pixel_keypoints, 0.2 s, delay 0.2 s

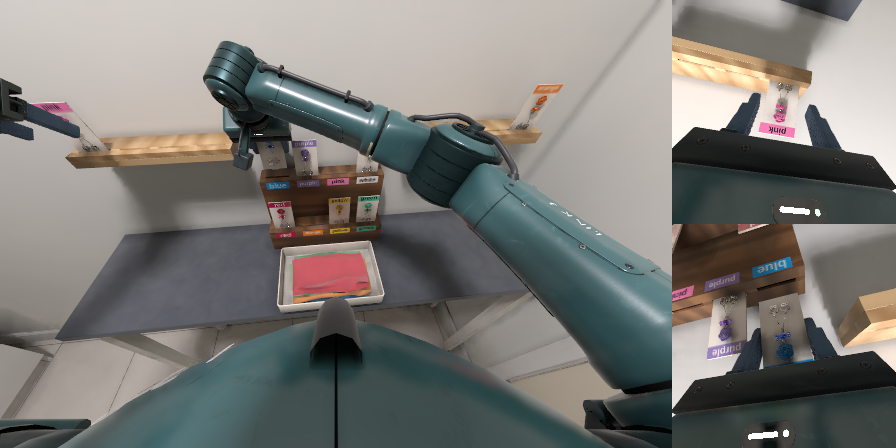R -146 -172 503, -6 10 99, -100 7 -7, 55. L -477 -153 368, -7 2 100, -99 8 -7, 63. Base. Head 0 48. Camera 540, 0 -67 -74

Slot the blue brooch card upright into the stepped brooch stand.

R421347524450389518421391518 L122295569197360546249357547 B500500500 E500499
